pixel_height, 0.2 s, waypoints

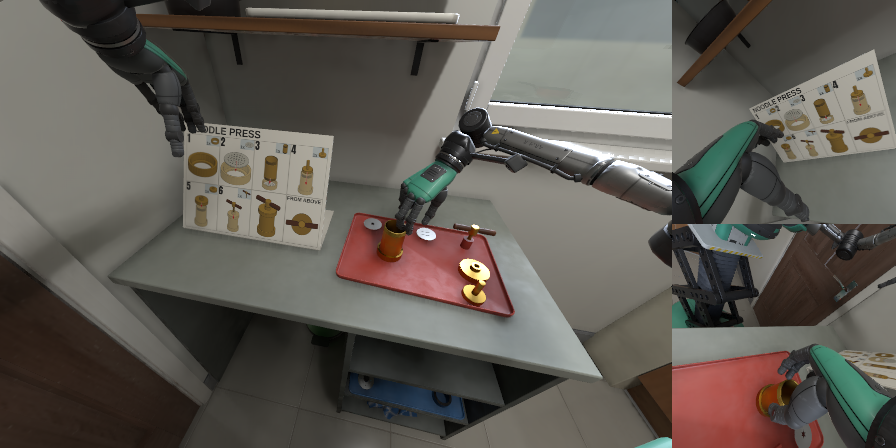R 197 318 401, -1 100 1, -87 -1 -49, 44, tips 15 18 125, 24 76 126, 6 77 125, -10 40 66, -21 39 59. L -243 131 385, 0 100 0, 21 0 -98, 96, tips 15 12 123, 21 -106 124, 4 -106 125, -13 -107 122, -28 -104 102. Base. Camera 449, 2 63 78, 100 -4 0

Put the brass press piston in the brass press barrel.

R437234125500481500497t500500500i500498500m500497500r500500500l500500500 L187135318 B500500500
